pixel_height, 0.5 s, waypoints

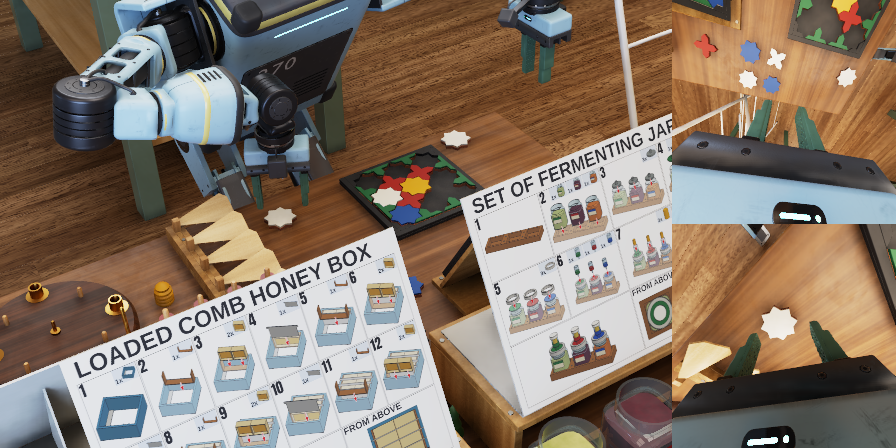R -160 1082 1465, 0 100 0, 100 0 5, 69. L 293 892 1546, 1 100 0, -50 0 87, 34. Base. Camera 1132, -4 62 79, 100 6 0

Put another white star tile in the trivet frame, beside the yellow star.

R277201044501499501500 L536069240 B500500500
